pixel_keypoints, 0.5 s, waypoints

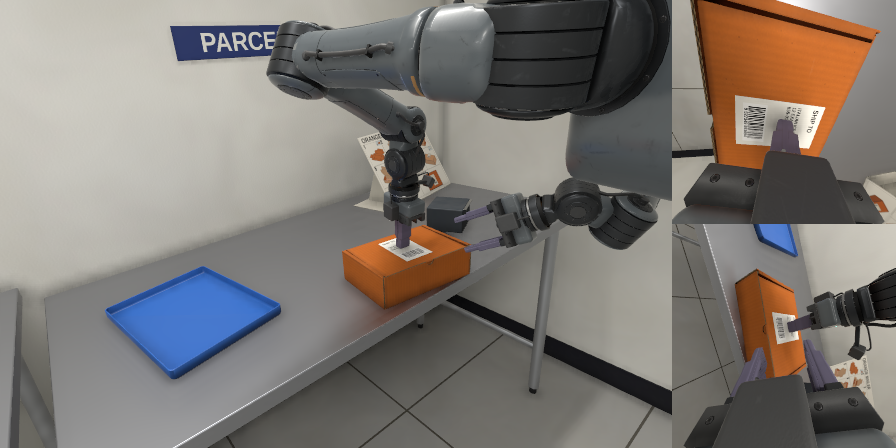R 276 19 814, -72 28 63, -31 -95 7, 54. L 162 43 940, 7 87 50, -49 -40 77, 0. Base. Camera 490, -9 -93 -36

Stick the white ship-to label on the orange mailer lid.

R697482488644535490631480490 L571457482567521486574529479 B500500500
